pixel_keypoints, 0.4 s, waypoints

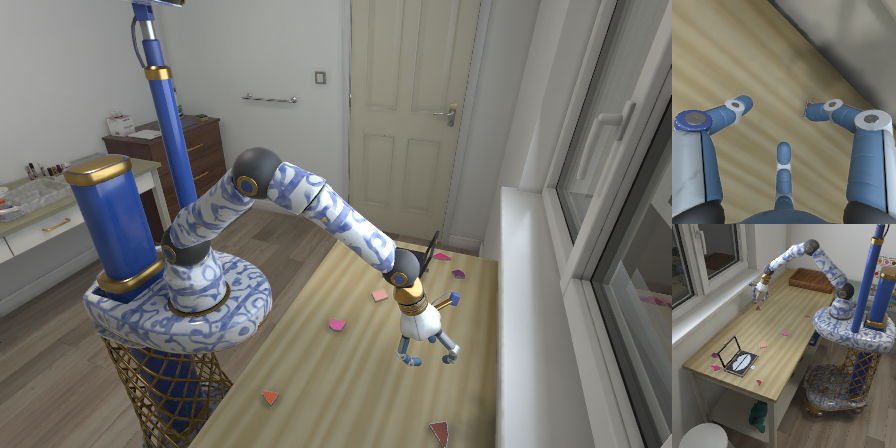R 216 295 814, 36 83 42, -20 51 -83, 63, tips 0 -48 147, 30 17 138, -30 17 138. Base. Camera 809, 0 -87 -50

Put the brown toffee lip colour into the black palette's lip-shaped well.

R597679464598719466604756480t500518488i494497494m506497494 B500500500
